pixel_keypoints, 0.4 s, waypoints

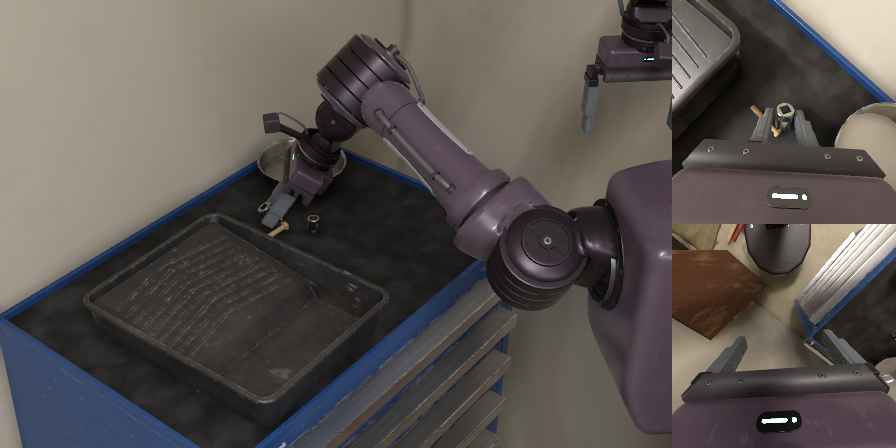R 403 -141 1533, -1 82 57, -99 5 -9, 110. L -102 -19 1779, -54 69 48, 1 -57 82, 30. Camera 1998, 1 -82 -58

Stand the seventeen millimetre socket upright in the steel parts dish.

R806227500 L474381492435458486434469500
